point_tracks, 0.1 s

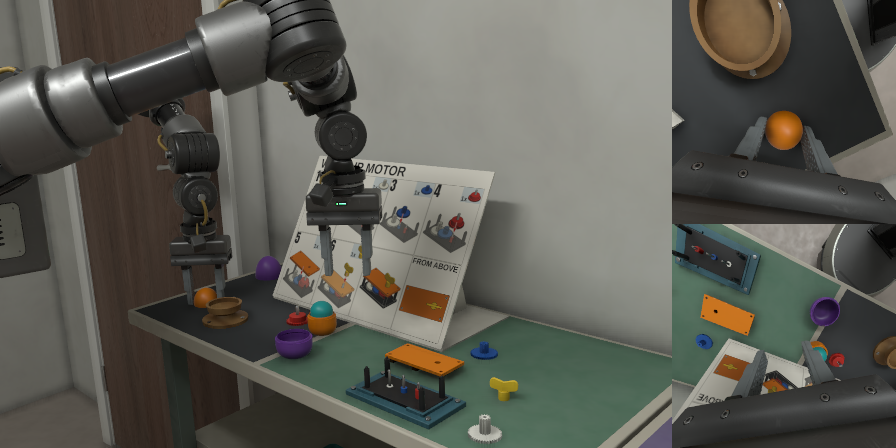R 18 67 1124, 6 97 23, -98 2 17, 49. L -256 145 1418, 6 97 24, -100 4 7, 48. Camera 1271, -6 -97 -23
0: (342.5, 190.8, 1.096)
1: (368.5, 265.9, 1.118)
2: (325.2, 266.2, 1.130)
10: (198.8, 237.6, 1.390)
11: (188.1, 296.9, 1.421)
12: (222.0, 295.7, 1.416)

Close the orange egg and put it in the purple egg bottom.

0: (342.4, 190.8, 1.096)
1: (368.5, 265.9, 1.118)
2: (325.1, 266.2, 1.130)
10: (198.8, 236.9, 1.390)
11: (190.2, 296.2, 1.420)
12: (219.9, 295.1, 1.416)
